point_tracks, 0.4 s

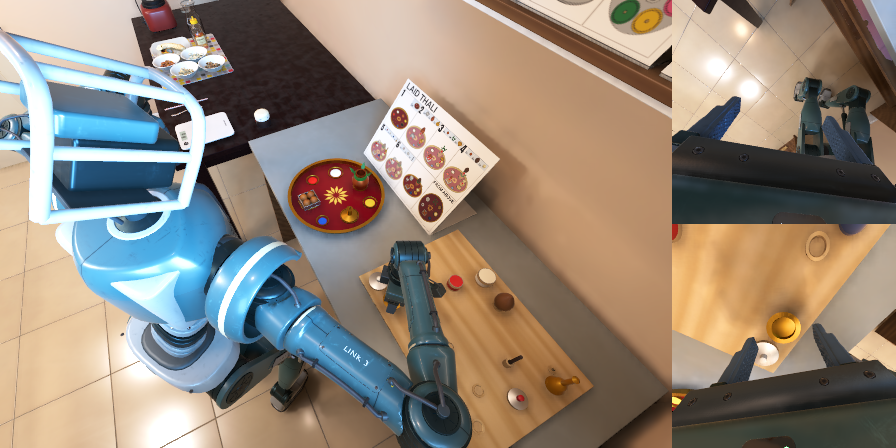R 151 183 817, 1 57 82, -32 78 -53, 74. L -489 -201 888, 1 57 82, 85 42 -31, 110. Base. Camera 848, -1 -57 -82
0: (400.9, 273.4, 0.718)
1: (397.4, 277.8, 0.842)
2: (389.3, 310.6, 0.792)
10: (138.4, 115.4, 0.789)
11: (177.1, 159.9, 0.868)
12: (145.5, 143.5, 0.908)
base: (0.000, 0.000, 0.000)

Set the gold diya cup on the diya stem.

0: (399.5, 277.9, 0.739)
1: (396.3, 281.5, 0.863)
2: (388.3, 313.7, 0.813)
10: (138.5, 115.4, 0.789)
11: (177.2, 159.9, 0.868)
12: (145.5, 143.5, 0.908)
